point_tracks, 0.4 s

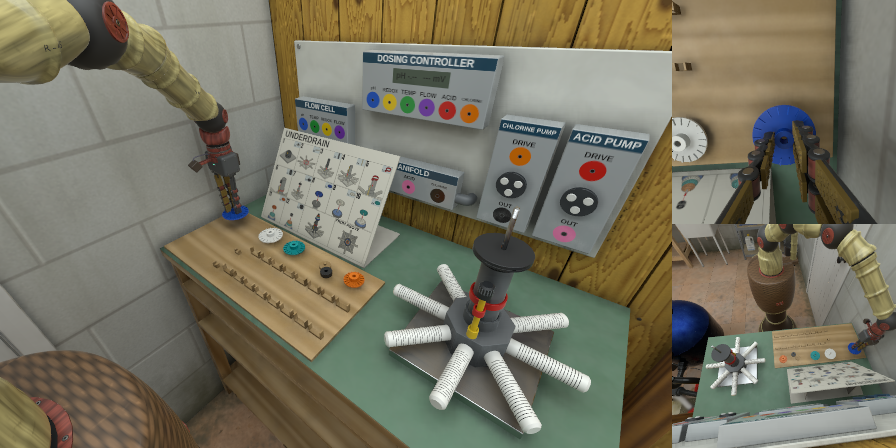R -320 -56 996, 4 82 57, -76 -35 55, 22. Base. Camera 571, -3 -83 -56
0: (223.9, 170.1, 0.927)
1: (237.0, 207.1, 0.985)
2: (229.2, 203.0, 1.007)
base: (0.000, 0.000, 0.000)

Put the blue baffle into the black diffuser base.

0: (243.4, 160.7, 0.841)
1: (255.2, 201.7, 0.899)
2: (248.5, 197.9, 0.919)
